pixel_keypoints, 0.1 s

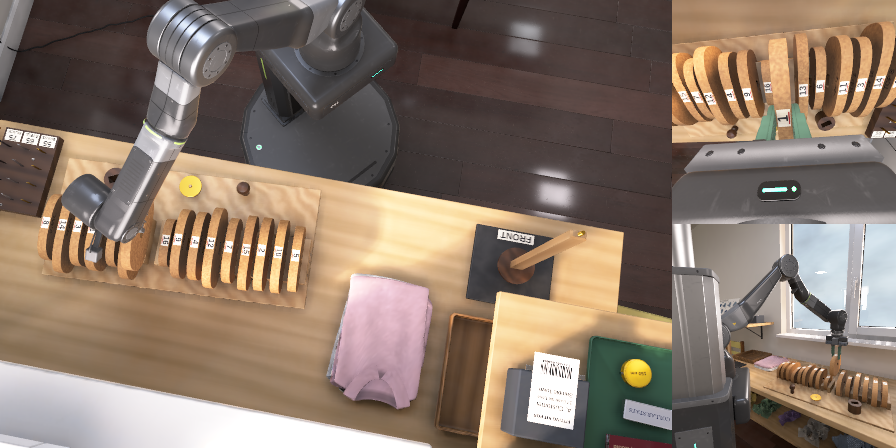R -440 5 1297, 0 21 98, -99 -13 2, 20. Base. Camera 1478, 1 -21 -98

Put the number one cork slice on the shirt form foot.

R276483496300503496291501496 B500500500
